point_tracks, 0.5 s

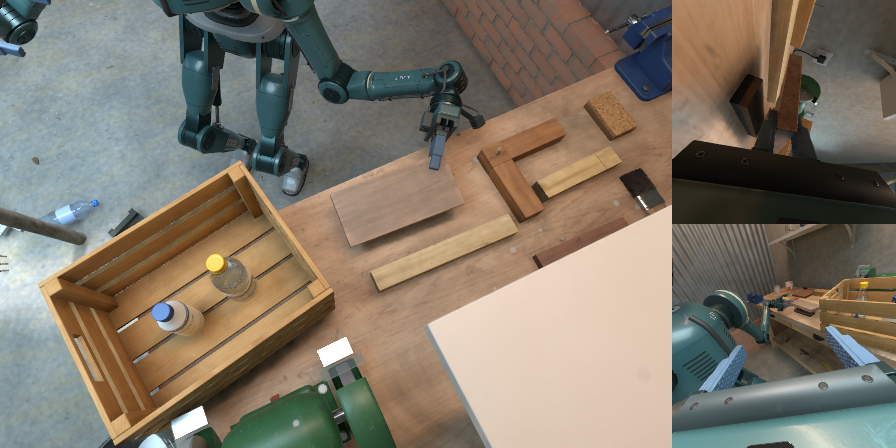R -551 -360 780, 97 21 10, -16 93 -33, 110. L 210 -125 938, -23 96 -17, 3 -16 -99, 20. Camera 924, -1 -33 -94
0: (-43.1, 5.1, 0.768)
1: (41.7, -5.3, 0.802)
2: (13.3, 51.4, 0.759)
10: (442.8, 114.1, 0.958)
11: (434.5, 162.3, 0.918)
12: (429.8, 167.7, 0.958)

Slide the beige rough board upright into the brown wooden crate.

0: (-43.3, 4.9, 0.768)
1: (41.6, -5.5, 0.802)
2: (13.1, 51.1, 0.759)
10: (452.0, 101.6, 0.849)
11: (434.5, 151.3, 0.807)
12: (432.9, 156.3, 0.826)
